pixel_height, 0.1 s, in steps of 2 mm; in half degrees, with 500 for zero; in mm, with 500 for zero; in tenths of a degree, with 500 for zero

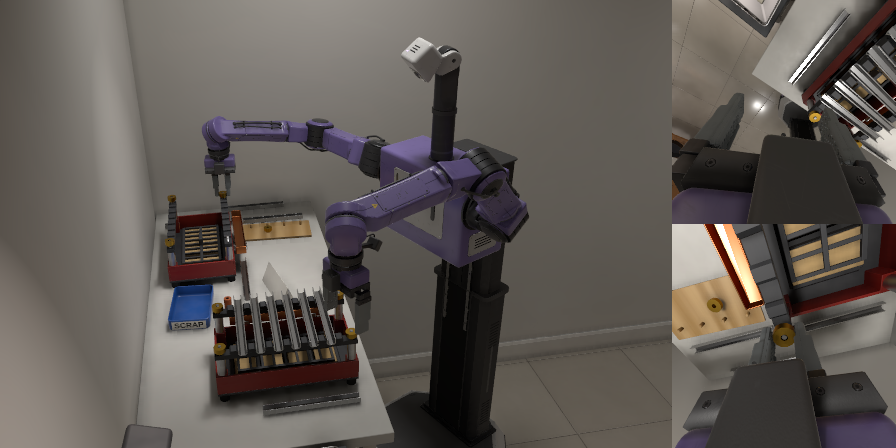R -381 939 2043, 0 100 0, -100 0 -9, 27. L 12 813 1160, 0 100 0, -59 0 81, 94. Base. Camera 1975, 0 46 89, 100 1 0

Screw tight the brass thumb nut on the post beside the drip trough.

R221191518500566500474 L345314581 B500500500
